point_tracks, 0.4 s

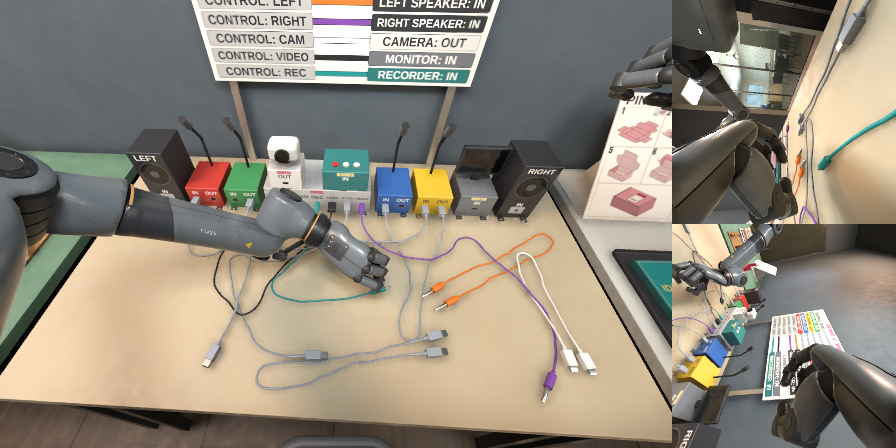R 407 -175 415, 5 -11 99, -91 -40 0, 8, tips 17 29 107, 25 64 108, 6 44 75, -13 41 66. L 82 89 611, 70 23 68, -51 -51 69, 9, tips 17 -27 107, 25 -62 108, 6 -43 75, -13 -41 66. Base. Head 0 50. Camera 600, 0 -64 -77
0: (748.8, 57.0, 0.296)
1: (643.4, 98.9, 0.415)
2: (624.7, 90.6, 0.415)
3: (0.017, 0.029, 0.107)
4: (0.025, 0.064, 0.108)
5: (0.006, 0.044, 0.075)
6: (-0.013, 0.041, 0.066)
10: (334.3, 258.0, 0.530)
11: (371.8, 262.8, 0.622)
12: (380.5, 271.7, 0.601)
13: (0.017, -0.027, 0.107)
14: (0.025, -0.062, 0.108)
15: (0.006, -0.043, 0.075)
16: (-0.013, -0.041, 0.066)
base: (0.000, 0.000, 0.000)
head: (-0.001, 0.874)

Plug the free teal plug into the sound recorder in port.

0: (748.6, 57.0, 0.296)
1: (643.4, 99.0, 0.415)
2: (624.3, 90.4, 0.415)
4: (0.025, 0.064, 0.109)
5: (0.006, 0.044, 0.074)
10: (337.2, 270.1, 0.550)
11: (374.3, 275.1, 0.639)
12: (382.3, 284.7, 0.618)
13: (0.017, -0.028, 0.108)
14: (0.025, -0.065, 0.109)
16: (-0.013, -0.040, 0.067)
